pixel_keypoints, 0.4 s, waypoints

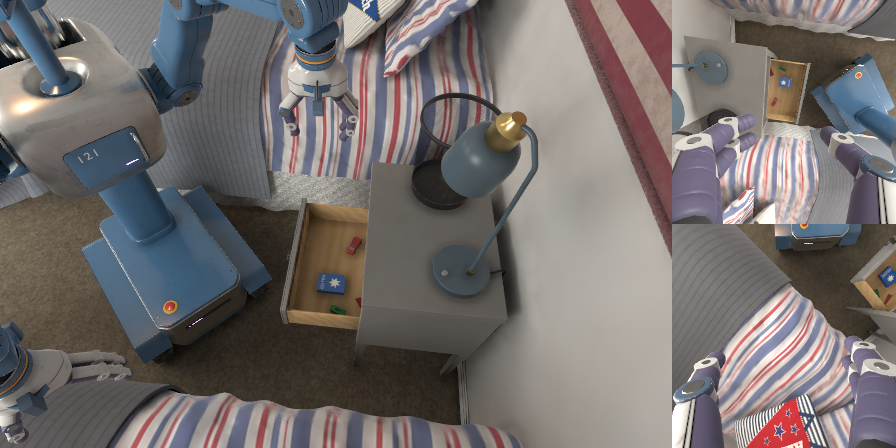R -383 255 589, -2 56 82, 78 -51 37, 126, tips 0 -75 146, 12 74 147, -12 74 147. L -25 -170 723, 2 50 86, -100 -1 3, 70, tips 0 49 146, 12 -38 147, -12 -38 147. Camera 1256, 2 -56 -83

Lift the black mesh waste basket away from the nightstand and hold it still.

R187730499185812500286712500 L509283569496345574527363555t500484500i500509500m500509500
